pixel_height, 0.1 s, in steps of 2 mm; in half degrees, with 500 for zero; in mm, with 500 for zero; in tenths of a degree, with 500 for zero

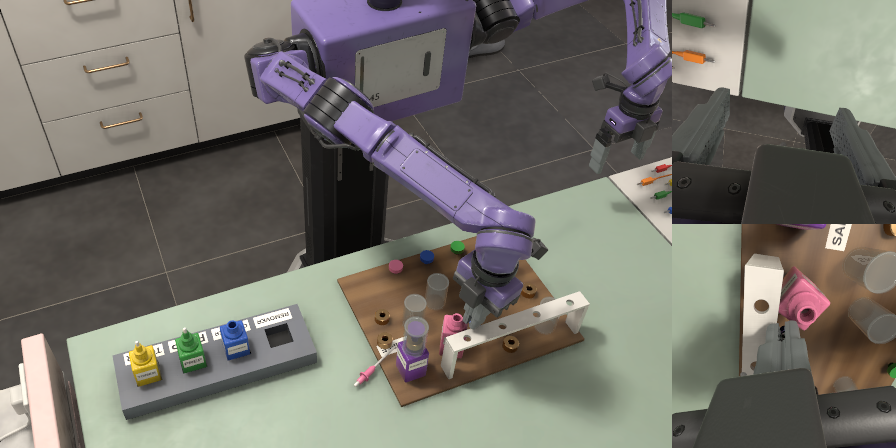R 229 998 727, -7 100 3, -65 -7 76, 4. L 562 990 1110, 0 100 0, -91 0 -41, 94. Base. Camera 1971, 0 73 68, 100 0 0

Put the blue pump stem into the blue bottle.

R476306493500500500496 L617157491 B500500500
